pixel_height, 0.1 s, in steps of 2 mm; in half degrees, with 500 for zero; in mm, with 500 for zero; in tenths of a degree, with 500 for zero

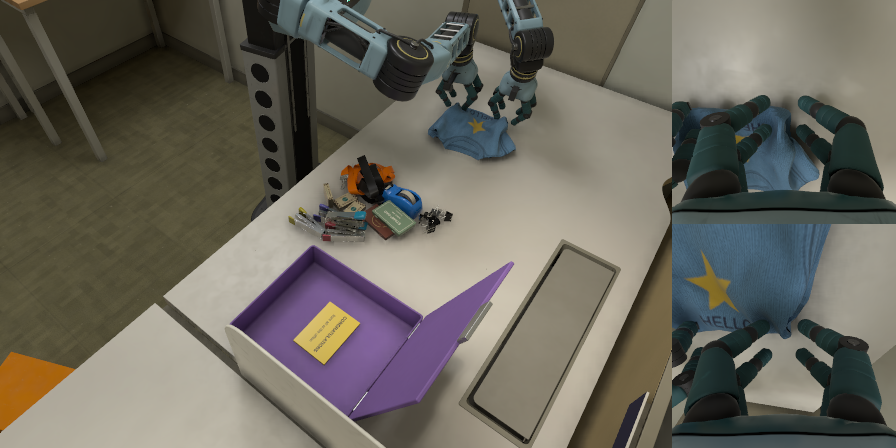R 327 769 1078, 19 97 13, -86 10 49, 28, tips 19 -22 131, 19 22 131, -19 22 131, -19 -22 131. L 447 769 1019, 7 98 20, 87 4 -50, 28, tips 19 22 131, 19 -22 131, -19 -22 131, -19 22 131. Base. Camera 1563, 0 77 64, 100 0 0

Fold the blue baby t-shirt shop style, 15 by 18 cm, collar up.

R459090410500499499501t500500500i500500500m500500500r500500500 L510104410500501500493t500495500i500506500m500506500r500495500 B500500500
